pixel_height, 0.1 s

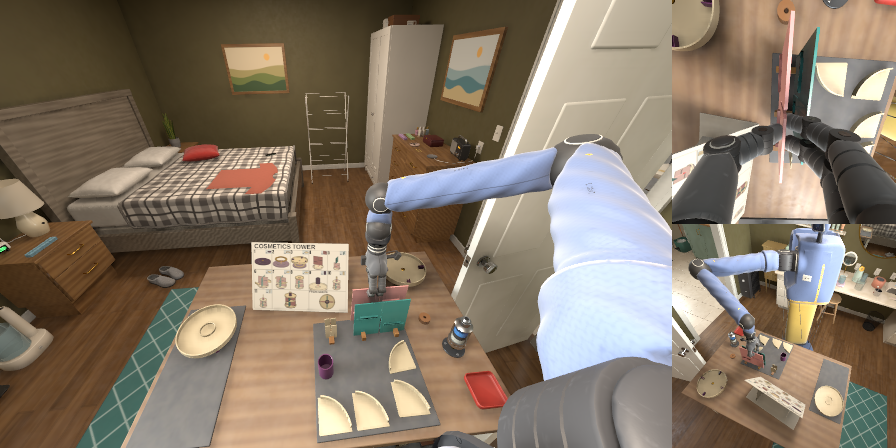R 122 682 585, 0 100 -3, 10 -3 -99, 0, tips 0 -11 175, 15 9 177, -15 9 177. Head -26 34. Camera 914, -1 56 83, 100 2 0

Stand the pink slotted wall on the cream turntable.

R372277258500500500500t500525486i500480490m500481491
